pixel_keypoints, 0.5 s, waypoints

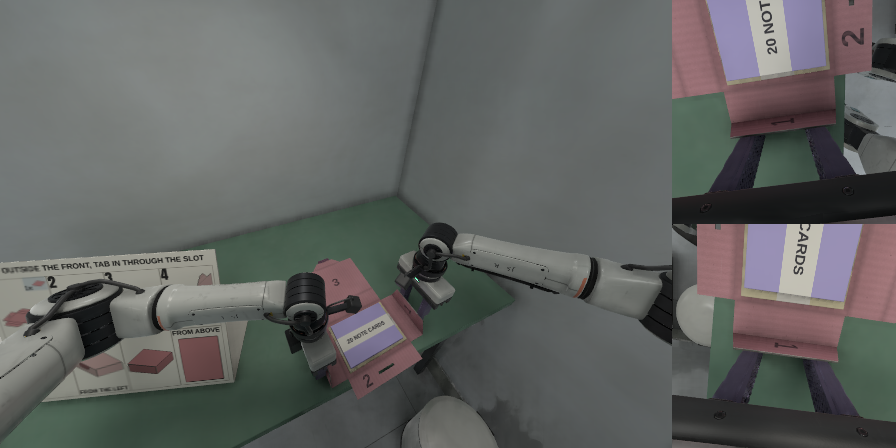R 204 233 611, 0 76 65, -44 -58 69, 50. L -49 313 516, -1 77 64, 45 57 -68, 50. Base. Head 0 40. Camera 583, 0 -77 -64

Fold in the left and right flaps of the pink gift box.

R584584485581640486564608487 L477661488486720490474675491 B500500500
